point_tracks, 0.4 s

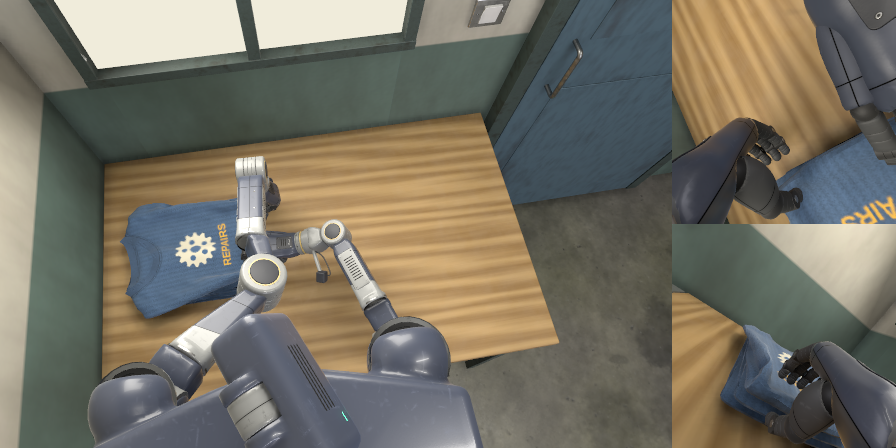R -208 105 1300, -57 40 71, -81 -18 -55, 46, tips 15 17 124, 21 77 125, 4 77 125, -13 77 122, -27 79 109. L -229 -43 1360, -59 34 73, -77 3 -64, 45, tips 15 -17 124, 21 -77 125, 4 -77 125, -12 -78 122, -27 -79 109. Base. Camera 1314, 2 -39 -92
0: (278.9, 245.7, 1.215)
1: (267.7, 264.0, 1.318)
2: (245.5, 260.7, 1.282)
3: (0.015, 0.017, 0.124)
4: (0.021, 0.077, 0.125)
5: (0.004, 0.077, 0.125)
6: (-0.013, 0.077, 0.122)
7: (-0.027, 0.079, 0.109)
10: (274.5, 191.1, 1.272)
11: (242.5, 207.8, 1.339)
12: (263.0, 207.5, 1.380)
13: (0.015, -0.017, 0.124)
14: (0.021, -0.077, 0.125)
15: (0.004, -0.077, 0.125)
16: (-0.012, -0.078, 0.122)
17: (-0.027, -0.079, 0.109)
base: (0.000, 0.000, 0.000)

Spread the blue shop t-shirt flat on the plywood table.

0: (285.0, 242.8, 1.202)
1: (274.4, 261.4, 1.307)
2: (251.8, 258.2, 1.272)
3: (0.015, 0.016, 0.125)
4: (0.021, 0.078, 0.125)
6: (-0.013, 0.078, 0.122)
7: (-0.028, 0.079, 0.110)
10: (282.0, 186.1, 1.250)
11: (248.8, 203.2, 1.316)
12: (269.2, 203.2, 1.358)
14: (0.021, -0.077, 0.126)
15: (0.004, -0.076, 0.125)
